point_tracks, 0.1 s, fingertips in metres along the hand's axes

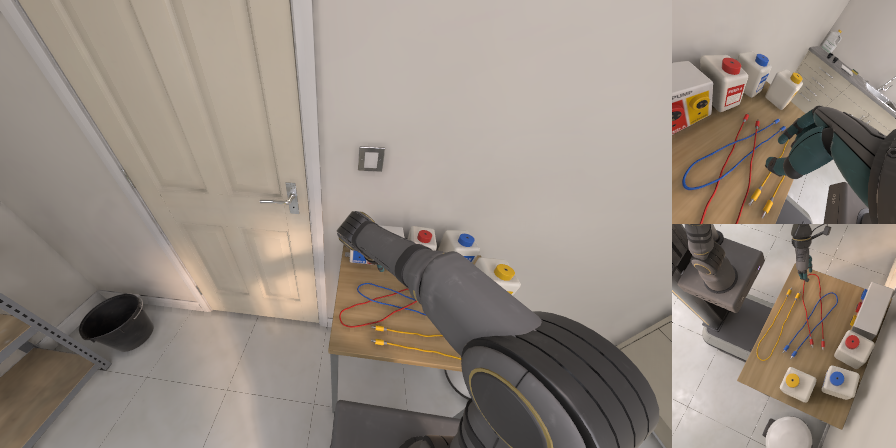R 142 121 599, -3 60 80, 100 3 1, 14, tips 13 21 104, 13 57 105, 5 37 62. Base. Camera 699, 0 -78 -62
0: (399.8, 244.4, 0.503)
1: (382.0, 267.9, 0.598)
2: (394.6, 268.3, 0.599)
3 thumb: (0.013, 0.021, 0.104)
4 index: (0.013, 0.057, 0.105)
5 middle: (0.005, 0.037, 0.062)
base: (0.000, 0.000, 0.000)

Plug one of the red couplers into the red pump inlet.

0: (401.4, 242.6, 0.530)
1: (386.1, 269.3, 0.618)
2: (398.8, 266.9, 0.623)
3 thumb: (0.013, 0.018, 0.105)
4 index: (0.013, 0.060, 0.106)
5 middle: (0.005, 0.037, 0.063)
